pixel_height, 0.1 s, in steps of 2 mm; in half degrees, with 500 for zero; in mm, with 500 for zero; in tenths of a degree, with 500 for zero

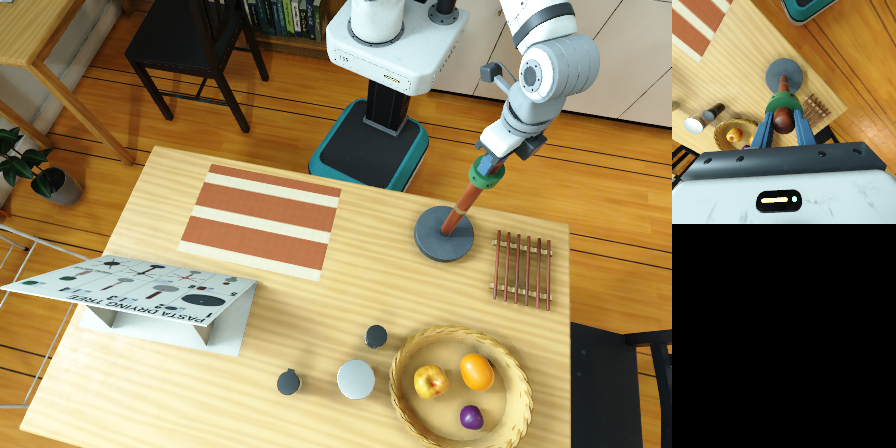R 273 593 360, 0 100 0, 82 0 58, 28. Base. Camera 1719, -2 93 38, 100 2 0

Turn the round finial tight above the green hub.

R492162563500500500511
